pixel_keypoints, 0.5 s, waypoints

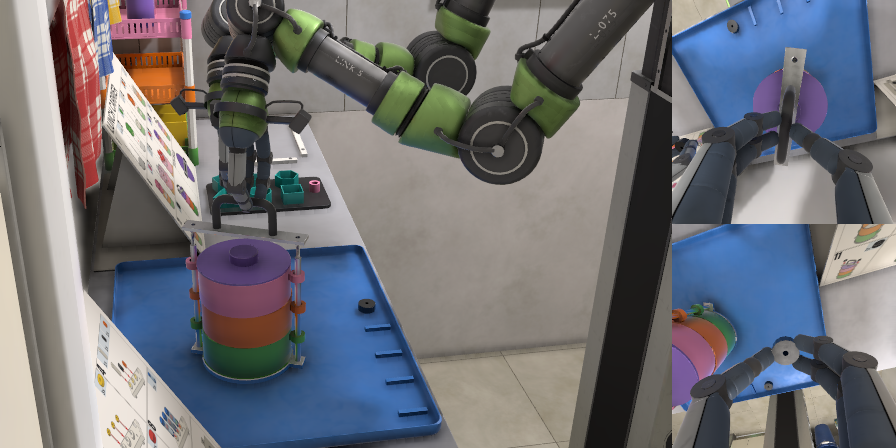R -165 -74 1373, -2 89 45, -1 -45 89, 16, tips 0 -17 145, 12 18 146, -12 15 146. L -116 -37 1173, 1 85 53, -22 52 -83, 7, tips 0 13 145, 12 -11 146, -12 -11 146. Base. Camera 761, 2 -89 -45

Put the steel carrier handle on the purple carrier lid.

R391318501393432505395424496t500511496i500487495m500493498 L408338502411465504415455499t500488495i500509496m500509497 B500500500
